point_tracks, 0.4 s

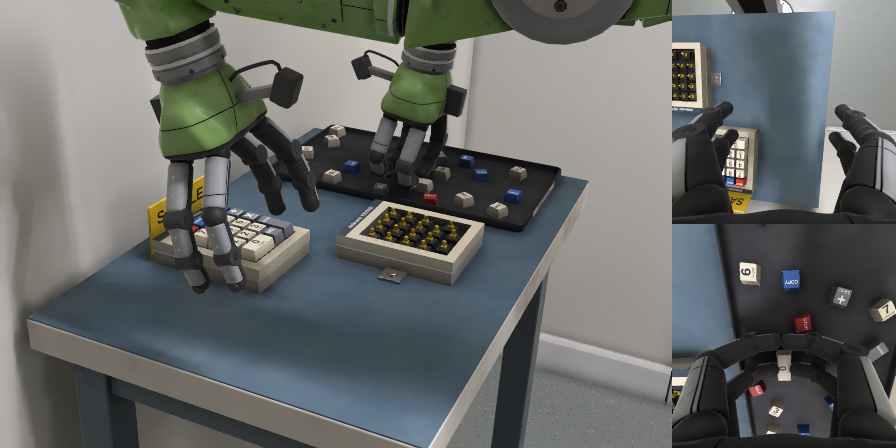R 81 -55 1108, -15 85 50, 46 -39 80, 0, tips 18 -10 128, 18 5 127, -18 14 131, -18 -14 131. L -68 9 769, 30 87 39, -42 49 -77, 114, tips 18 65 147, 18 -65 147, -18 -64 147, -18 65 146. Base. Camera 452, 2 -90 -44
0: (420.1, 87.7, 1.048)
1: (397.4, 181.1, 1.100)
2: (403.9, 175.4, 1.116)
3: (0.018, -0.010, 0.128)
4: (0.018, 0.005, 0.127)
5: (-0.018, 0.014, 0.131)
6: (-0.018, -0.014, 0.131)
10: (205.0, 104.1, 0.723)
11: (214.1, 275.8, 0.718)
12: (291.5, 197.5, 0.820)
13: (0.018, 0.065, 0.147)
14: (0.018, -0.065, 0.147)
15: (-0.018, -0.064, 0.147)
16: (-0.018, 0.065, 0.146)
base: (0.000, 0.000, 0.000)

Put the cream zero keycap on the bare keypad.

0: (423.5, 69.2, 1.023)
1: (400.1, 165.2, 1.077)
2: (408.7, 160.1, 1.092)
4: (0.018, 0.005, 0.126)
5: (-0.018, 0.005, 0.126)
6: (-0.018, -0.005, 0.126)
10: (204.8, 104.3, 0.723)
11: (223.6, 266.1, 0.729)
12: (283.6, 205.4, 0.809)
13: (0.018, 0.051, 0.147)
14: (0.018, -0.047, 0.147)
15: (-0.018, -0.047, 0.147)
16: (-0.018, 0.045, 0.146)
